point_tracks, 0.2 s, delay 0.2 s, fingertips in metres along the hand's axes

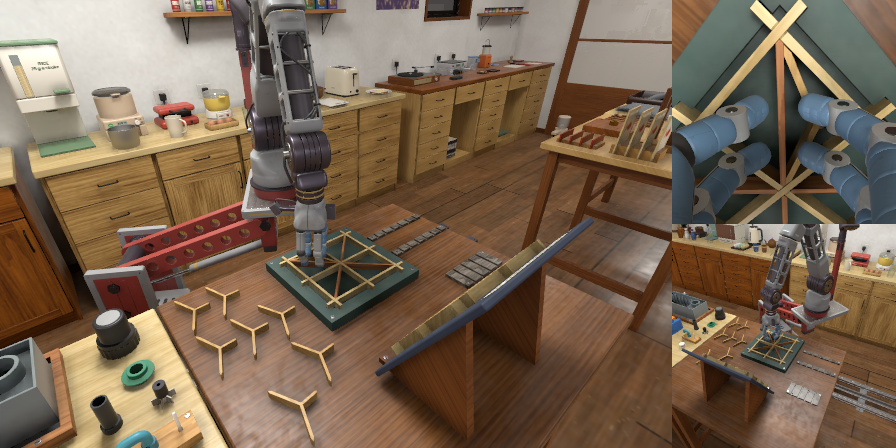R -52 75 841, 2 86 50, 10 -50 86, 19, tips 18 -17 146, 18 17 146, -18 17 146, -18 -18 146. Base. Camera 1335, -2 -86 -50
0: (310.1, 209.6, 0.781)
1: (311.3, 260.0, 0.824)
2: (313.9, 250.4, 0.858)
3 thumb: (0.018, -0.017, 0.146)
4 index: (0.018, 0.017, 0.146)
5 middle: (-0.018, 0.017, 0.146)
6 ring: (-0.018, -0.018, 0.146)
base: (0.000, 0.000, 0.000)

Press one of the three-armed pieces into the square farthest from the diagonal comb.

0: (305.7, 205.2, 0.771)
1: (306.8, 256.9, 0.813)
2: (310.4, 246.4, 0.849)
3 thumb: (0.018, -0.019, 0.146)
4 index: (0.018, 0.019, 0.146)
5 middle: (-0.018, 0.020, 0.147)
